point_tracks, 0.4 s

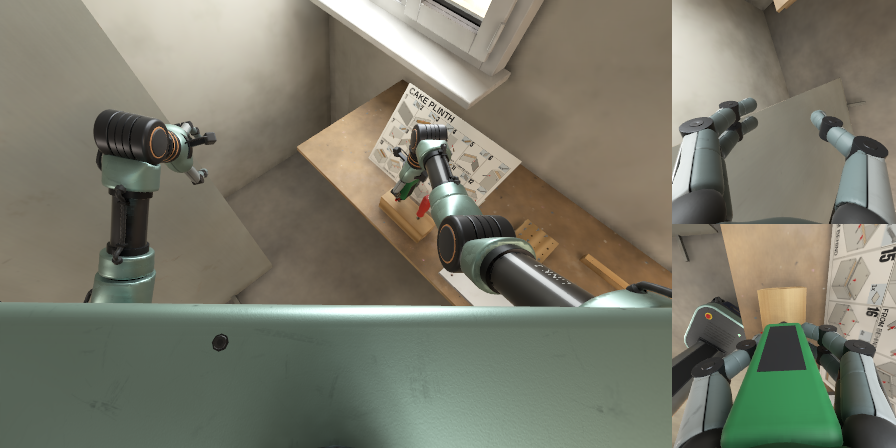R 215 -109 887, -3 41 91, 77 -58 29, 35, tips 0 -26 145, 12 25 146, -12 26 146. L -319 -158 645, -9 -13 99, 23 96 15, 60, tips 0 39 145, 12 -38 147, -12 -38 147. Base. Camera 894, 0 -42 -91
0: (413.6, 166.3, 0.777)
1: (396.7, 193.6, 0.879)
2: (408.7, 184.2, 0.895)
3: (0.000, -0.026, 0.145)
4: (0.012, 0.025, 0.146)
5: (-0.012, 0.026, 0.146)
10: (171.4, 147.4, 0.526)
11: (202.1, 171.5, 0.651)
12: (191.9, 137.1, 0.639)
13: (0.000, 0.039, 0.145)
14: (0.012, -0.038, 0.147)
15: (-0.012, -0.038, 0.147)
base: (0.000, 0.000, 0.000)

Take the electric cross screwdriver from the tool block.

0: (417.6, 157.3, 0.741)
1: (401.3, 185.5, 0.845)
2: (410.3, 178.5, 0.856)
3: (0.000, 0.016, 0.120)
4: (0.012, -0.010, 0.130)
5: (-0.012, -0.008, 0.131)
10: (172.0, 147.0, 0.527)
11: (202.6, 171.4, 0.651)
12: (192.3, 136.6, 0.639)
13: (0.000, 0.040, 0.145)
15: (-0.012, -0.039, 0.147)
